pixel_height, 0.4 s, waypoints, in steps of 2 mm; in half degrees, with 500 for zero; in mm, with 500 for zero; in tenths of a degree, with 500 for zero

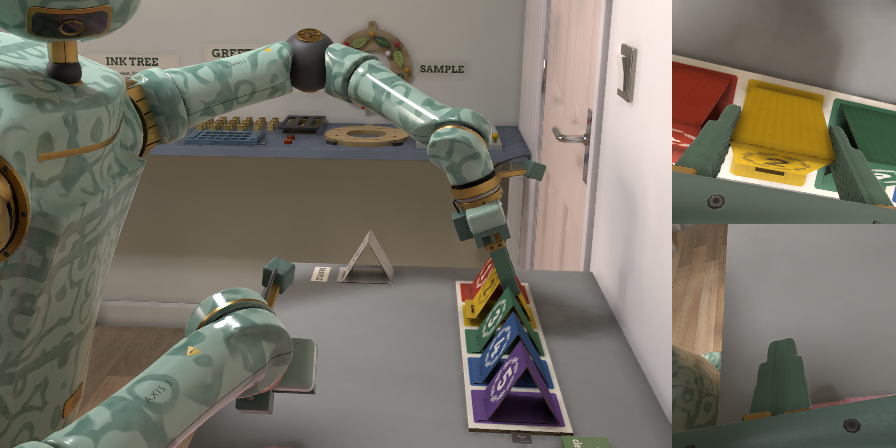R -69 439 886, 6 57 82, 100 1 -8, 0. L 242 443 1213, 36 93 -3, -9 0 -100, 69. Base. Camera 1200, 0 29 96, 100 0 0

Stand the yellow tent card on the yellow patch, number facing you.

R270379380500500500501 L509282374500500500497 B500500500
